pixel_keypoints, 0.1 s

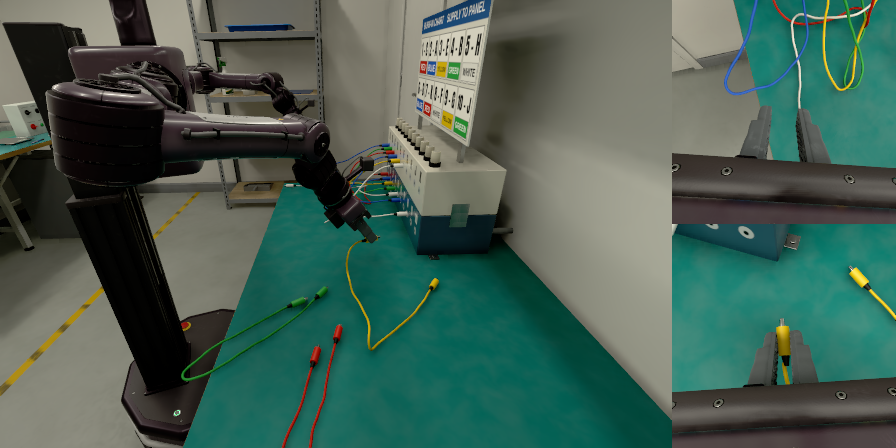R 74 25 725, 55 63 54, 38 40 -84, 12. L -75 -281 1221, 56 80 21, -32 44 -84, 23. Base. Camera 449, -2 -89 -46

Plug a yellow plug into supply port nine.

R507446586534496562536502576 L461347500477390500482386500 B500500500
